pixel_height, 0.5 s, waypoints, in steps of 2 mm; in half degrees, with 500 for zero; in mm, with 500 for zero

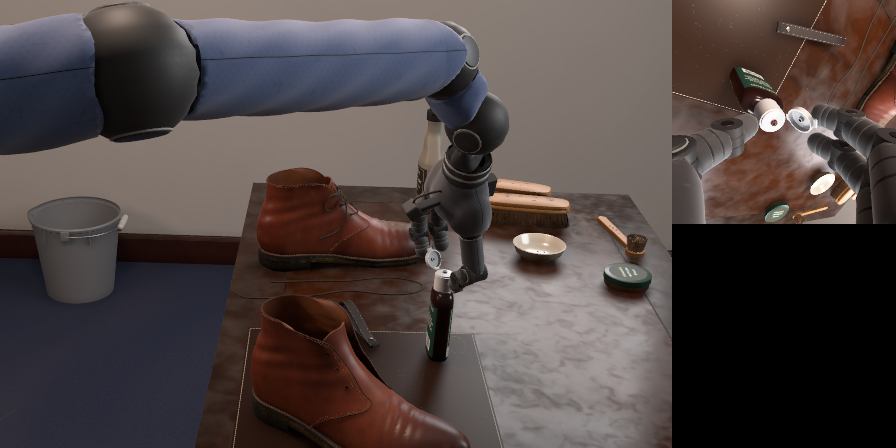R 170 603 1315, -4 89 45, -43 -42 80, 48, tips 0 -36 177, 15 35 178, -15 34 178. Camera 1511, 1 39 92, 100 -3 0

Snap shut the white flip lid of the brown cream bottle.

R451261455520506522482t500508499i500492499m500492499
